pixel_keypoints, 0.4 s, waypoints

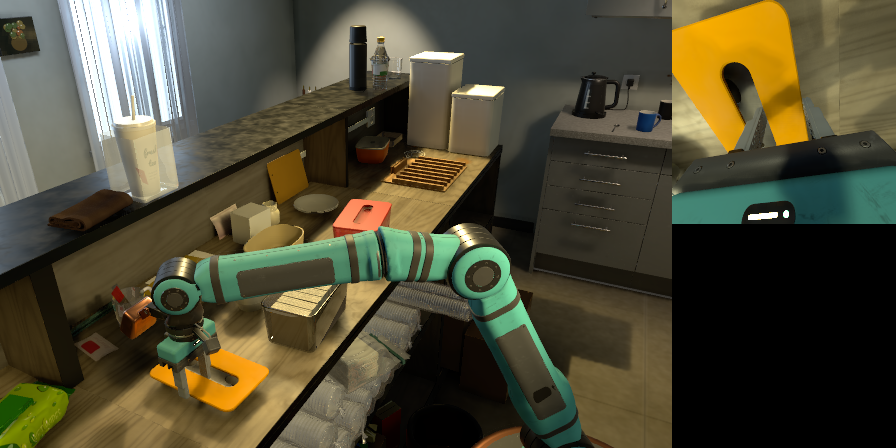R -281 314 1053, 2 90 43, -49 38 -78, 51. Base. Camera 774, -2 -90 -43

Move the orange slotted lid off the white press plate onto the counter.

R313708415336768420310803420 B500500500
